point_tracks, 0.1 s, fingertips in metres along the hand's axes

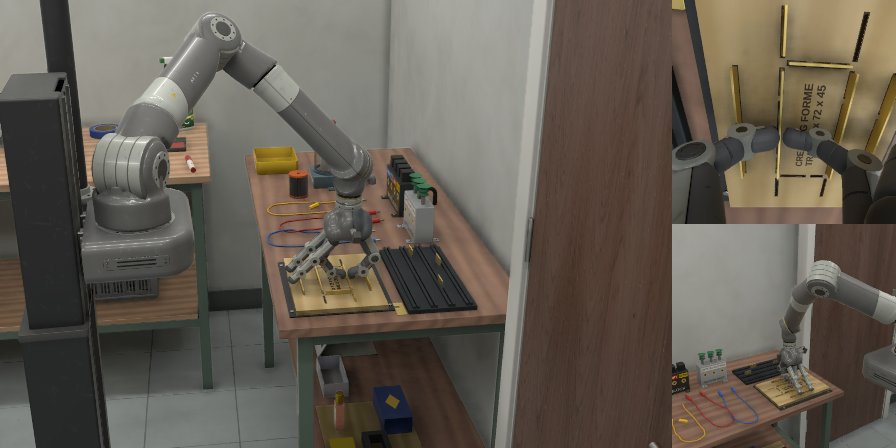R 22 122 2085, -4 92 38, -99 2 -16, 2, tips 0 -17 158, 30 126 156, 0 9 160, -30 126 156. Base. Camera 911, 1 -93 -38
0: (346.6, 227.8, 2.040)
1: (349.1, 275.2, 2.087)
2: (339.8, 275.5, 2.084)
3 thumb: (0.000, -0.017, 0.158)
4 index: (0.030, 0.126, 0.156)
5 middle: (0.000, 0.009, 0.160)
6 ring: (-0.030, 0.126, 0.156)
base: (0.000, 0.000, 0.000)

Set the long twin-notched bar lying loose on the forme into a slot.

0: (346.4, 223.9, 2.035)
1: (354.2, 271.3, 2.085)
2: (333.9, 271.9, 2.077)
3 thumb: (0.000, -0.032, 0.158)
4 index: (0.030, 0.125, 0.157)
5 middle: (0.000, 0.026, 0.160)
